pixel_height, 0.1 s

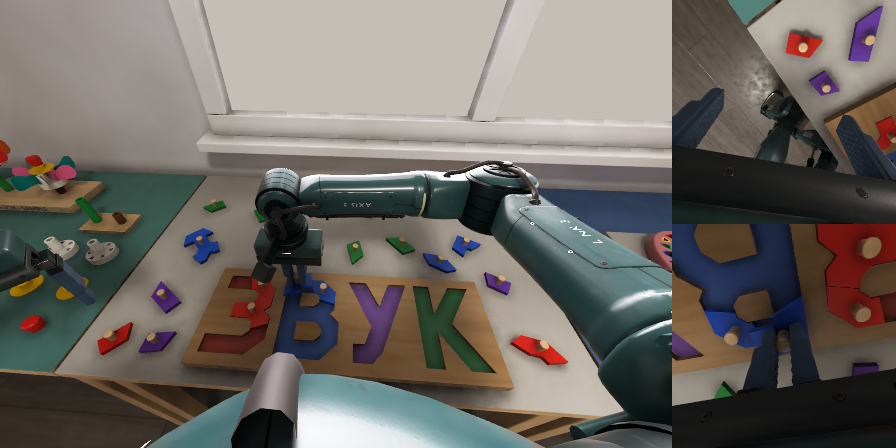R -79 433 301, 1 100 1, -100 1 5, 13. L -398 320 155, 0 100 -1, 77 1 64, 110. Base. Camera 490, 0 69 73, 100 0 0

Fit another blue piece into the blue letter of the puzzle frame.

R296279050500500501487 B500500500
